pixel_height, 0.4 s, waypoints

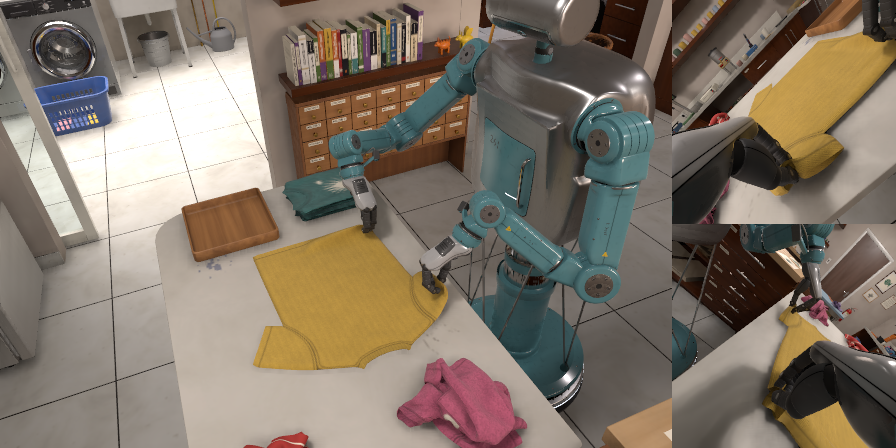R 23 865 1108, 0 100 0, 29 0 -96, 0, tips 15 42 122, 20 57 125, 3 56 124. L 169 864 868, 0 100 0, 94 0 35, 0, tips 14 -37 126, 21 -51 126, 3 -48 124. Base. Camera 899, -4 61 79, 100 7 0

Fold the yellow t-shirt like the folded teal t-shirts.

R375221035500500500500t503523489i500483493m501494497 L444281035500500500500t505464483i498522490m502508495
